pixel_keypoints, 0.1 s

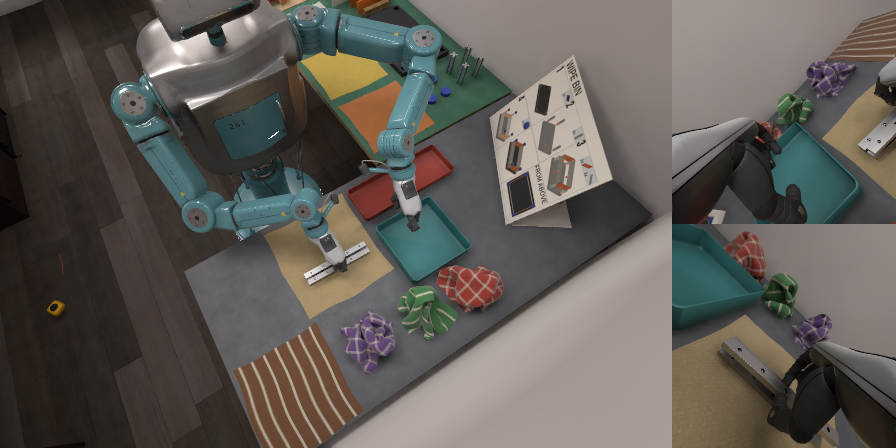R -1 109 1059, 5 44 90, 52 76 -40, 4, tips 18 32 107, 18 58 108, 7 45 62. L 184 -18 1000, 4 44 90, -45 -80 41, 32, tips 15 -15 109, 15 -79 109, 6 -44 74. Base. Camera 1781, -5 -44 -90

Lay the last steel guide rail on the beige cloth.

R497532505498553503500559506t499502498i501493496m500500500 L572456500t500500500i500500500m500500500 B500500500
